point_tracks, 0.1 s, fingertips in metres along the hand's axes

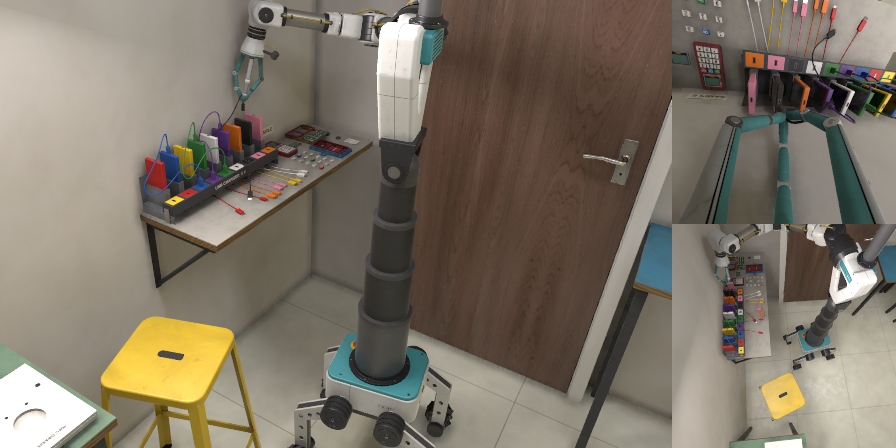R -312 -428 1946, -26 87 42, -78 7 -63, 0, tips 0 -2 199, 6 5 202, -6 2 200. Base. Camera 1737, 4 -85 -52
0: (249.9, 61.8, 1.895)
1: (245.5, 97.0, 1.952)
2: (240.3, 96.6, 1.939)
3 thumb: (0.000, -0.002, 0.199)
4 index: (0.006, 0.005, 0.202)
5 middle: (-0.006, 0.002, 0.200)
base: (0.000, 0.000, 0.000)

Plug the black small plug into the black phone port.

0: (250.2, 62.1, 1.891)
1: (250.8, 97.5, 1.961)
2: (235.4, 96.2, 1.927)
3 thumb: (0.000, 0.019, 0.190)
4 index: (-0.025, -0.015, 0.185)
5 middle: (0.023, -0.013, 0.185)
